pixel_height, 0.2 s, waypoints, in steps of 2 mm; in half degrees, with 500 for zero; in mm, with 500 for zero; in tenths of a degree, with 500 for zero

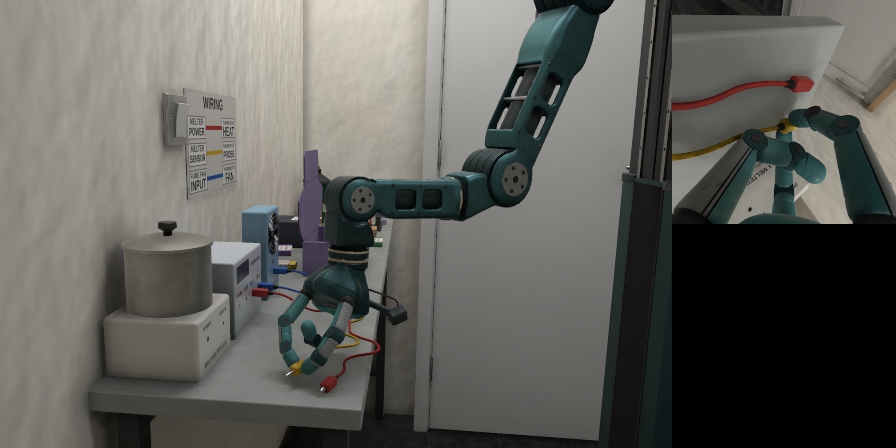R -40 310 709, -40 70 -60, -39 -72 -58, 21, tips 0 29 104, 13 7 150, -11 6 148. Base. Camera 1130, 0 17 99, 100 -1 0

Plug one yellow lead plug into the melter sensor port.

R287348421501517500485t500500500i484491489m514492491 B500500500
